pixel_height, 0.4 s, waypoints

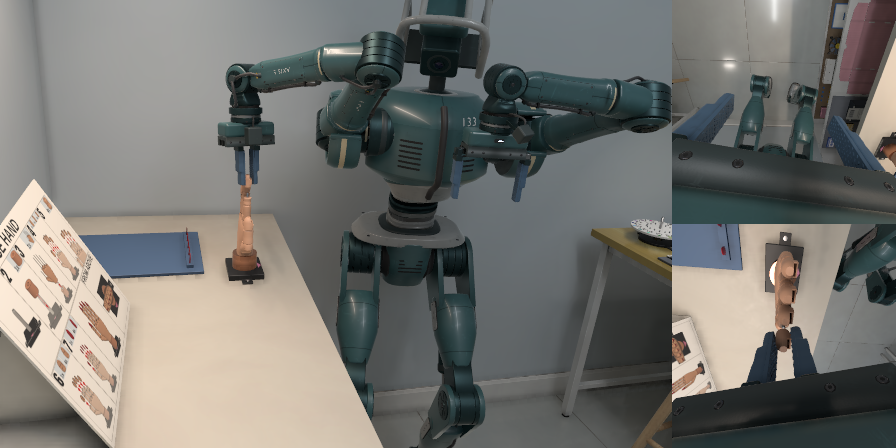R -165 353 1204, 6 99 -10, 84 0 55, 17. L 310 306 1061, 0 100 0, -100 0 -6, 110. Base. Camera 586, 3 34 94, 100 -7 0

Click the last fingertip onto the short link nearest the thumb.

R247180230500499501483 L485192280 B500500500
